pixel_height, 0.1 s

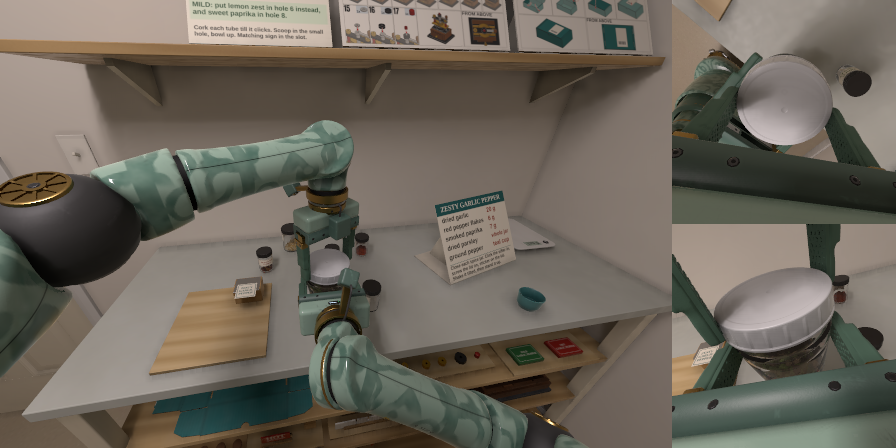R -17 335 380, -14 17 98, 99 0 14, 84. L -16 290 379, -1 100 1, 78 0 63, 89. Base. Camera 506, 0 48 88, 100 0 0

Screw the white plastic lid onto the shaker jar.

R326279173500492501490 L326262216499552500490 B500500500
